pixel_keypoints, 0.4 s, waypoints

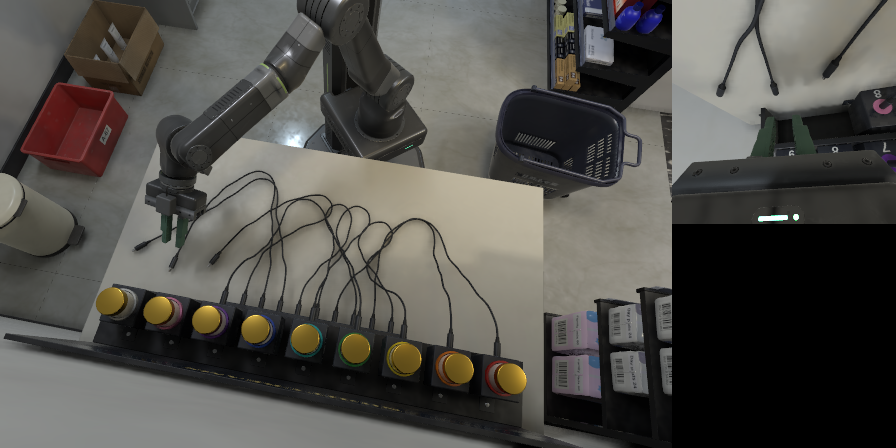R -350 32 834, -24 87 42, 94 31 -11, 21. Base. Camera 882, 1 -35 -94

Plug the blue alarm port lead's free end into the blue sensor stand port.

R336448507324519506341528506 B500500500
